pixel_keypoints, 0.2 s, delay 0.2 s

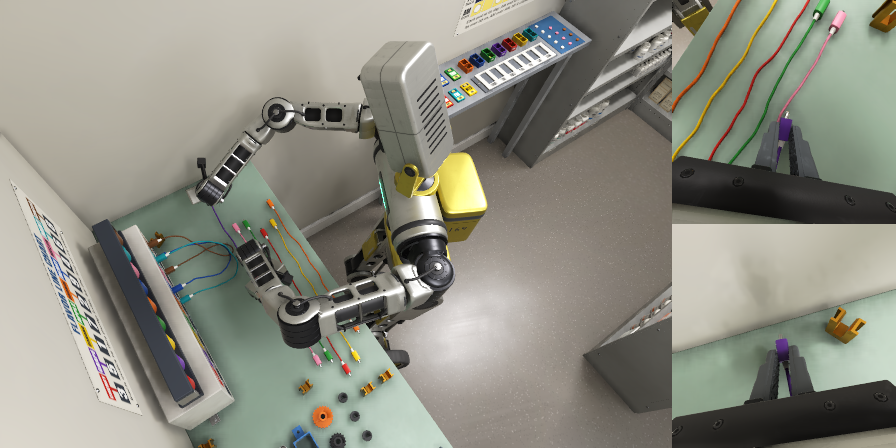R -426 -114 1450, -36 -12 92, 86 -42 28, 14. L -158 217 1280, 27 68 68, -64 65 -40, 14. Base. Camera 1277, 5 -48 -88

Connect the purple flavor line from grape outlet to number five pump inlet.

R379420460370422463376418461 L435546455448593459453586454
